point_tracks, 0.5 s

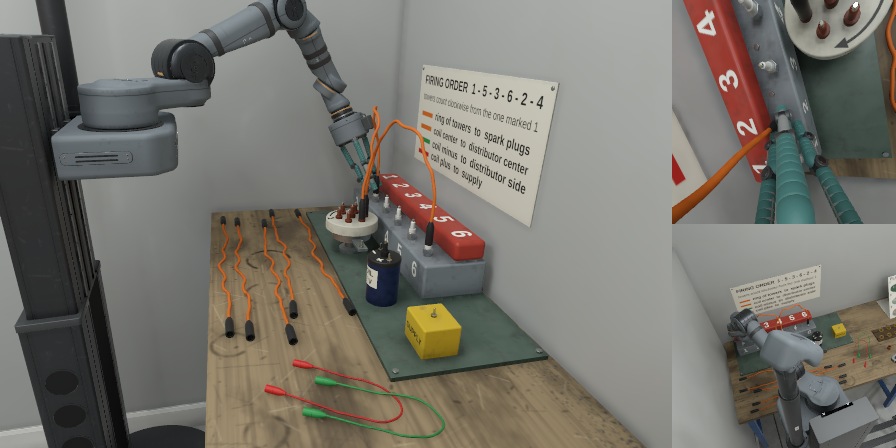R 103 -111 1306, 40 90 15, -76 42 -49, 29. Base. Camera 515, 3 -93 -37
0: (354.6, 144.4, 1.288)
1: (377.6, 180.5, 1.318)
2: (365.1, 187.1, 1.294)
base: (0.000, 0.000, 0.000)

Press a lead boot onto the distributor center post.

0: (347.5, 131.6, 1.280)
1: (368.9, 169.3, 1.312)
2: (355.8, 175.2, 1.289)
